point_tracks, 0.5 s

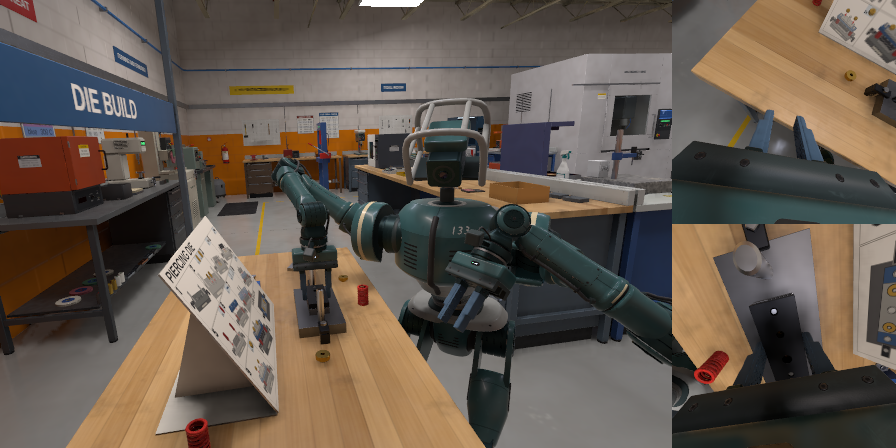R -50 180 952, 4 97 22, -99 7 -15, 50. L 211 172 665, -54 83 -11, -46 -18 87, 29. Base. Camera 445, -4 -97 -23
0: (313.1, 248.1, 0.925)
1: (328.8, 291.3, 0.957)
2: (302.0, 294.0, 0.947)
10: (484.9, 262.4, 0.679)
11: (442.3, 313.3, 0.686)
12: (462.3, 324.3, 0.644)
base: (0.000, 0.000, 0.000)

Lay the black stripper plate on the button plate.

0: (313.1, 248.4, 0.926)
1: (331.1, 291.5, 0.958)
2: (299.6, 294.6, 0.946)
10: (485.0, 262.5, 0.679)
11: (442.4, 313.3, 0.686)
12: (462.3, 324.3, 0.644)
